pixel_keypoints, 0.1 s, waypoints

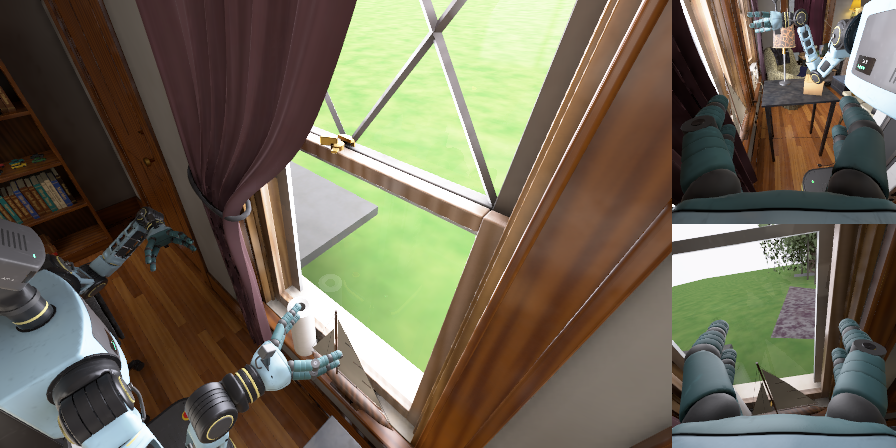R -46 232 647, 74 -37 56, 66 57 -49, 112, tips 19 -66 131, 19 66 131, -19 66 131, -19 -66 131. L -533 97 1011, 64 54 -54, -77 44 -47, 112, tips 19 66 131, 19 -66 131, -19 -66 131, -19 66 131. Camera 1788, 0 -77 -64

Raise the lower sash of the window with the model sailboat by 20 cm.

R426713481457625484498695482 L322506490
